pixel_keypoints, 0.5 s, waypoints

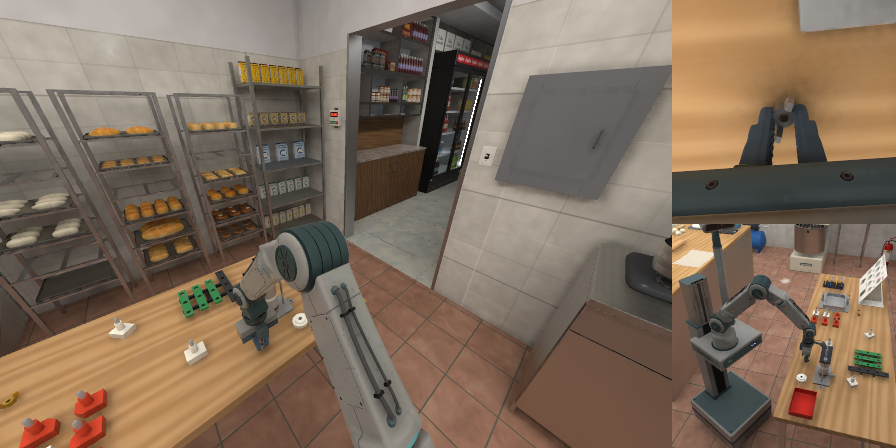R -238 384 721, 0 89 46, 76 -30 58, 17. Base. Camera 697, 0 -89 -47

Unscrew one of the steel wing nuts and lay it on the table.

R420640503417686493435669513 B500500500
